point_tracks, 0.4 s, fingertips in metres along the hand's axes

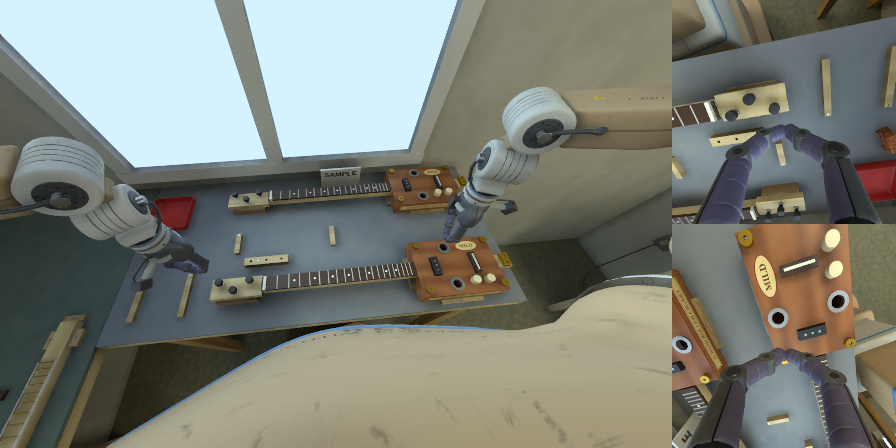R 287 23 577, 0 54 84, -21 82 -53, 0, tips 0 -6 146, 0 8 146. L -329 108 531, 1 54 84, -100 -2 2, 0, tips 0 7 145, 0 -3 146. Base. Head -14 57. Camera 645, 0 -54 -84
0: (469.7, 203.3, 0.476)
1: (446.1, 228.9, 0.582)
2: (446.5, 235.4, 0.572)
3 thumb: (0.000, -0.006, 0.146)
4 index: (0.000, 0.008, 0.146)
10: (163.1, 245.9, 0.429)
11: (192.0, 268.7, 0.531)
12: (200.4, 268.9, 0.530)
13 thumb: (0.000, 0.007, 0.145)
14 index: (0.000, -0.003, 0.146)
base: (0.000, 0.000, 0.000)
head: (-0.250, 1.000)

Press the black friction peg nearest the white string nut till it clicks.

0: (436.3, 190.0, 0.503)
1: (418.9, 216.4, 0.610)
2: (419.8, 222.6, 0.599)
3 thumb: (0.000, -0.003, 0.145)
4 index: (0.000, 0.004, 0.145)
10: (137.2, 249.0, 0.434)
11: (170.4, 271.5, 0.535)
12: (179.0, 270.7, 0.536)
13 thumb: (0.000, 0.006, 0.144)
14 index: (0.000, -0.002, 0.145)
base: (0.000, 0.000, 0.001)
head: (-0.249, 1.000)
